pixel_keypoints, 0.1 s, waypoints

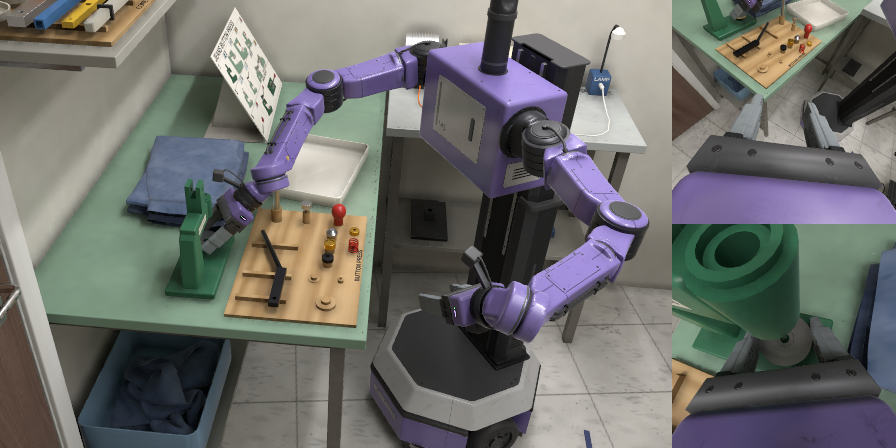R -303 31 1631, -74 66 15, -34 -55 76, 71. L 186 130 1249, -44 -1 90, 88 -22 43, 57. Base. Camera 1027, 3 -82 -58

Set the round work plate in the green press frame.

R406467500374538498365501502 L647620500 B500500500
